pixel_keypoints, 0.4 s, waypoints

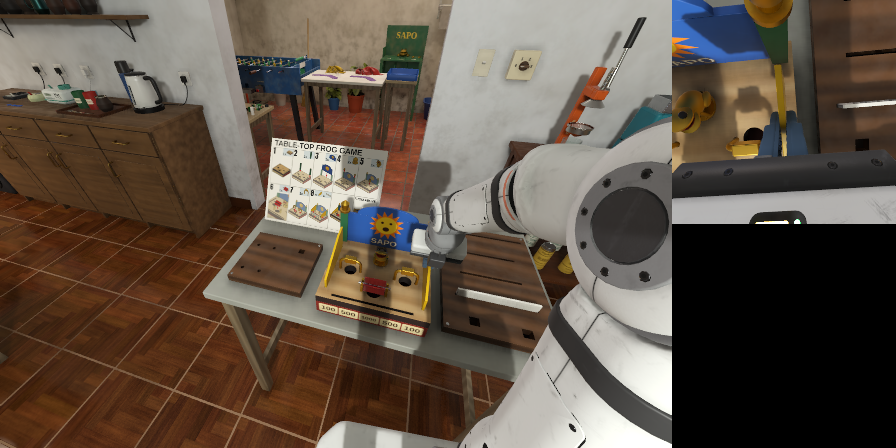R 237 100 672, 10 52 85, 96 17 -22, 5. Base. Camera 603, 0 -77 -63

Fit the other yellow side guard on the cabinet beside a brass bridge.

R601527509587558506594560508 B500500500
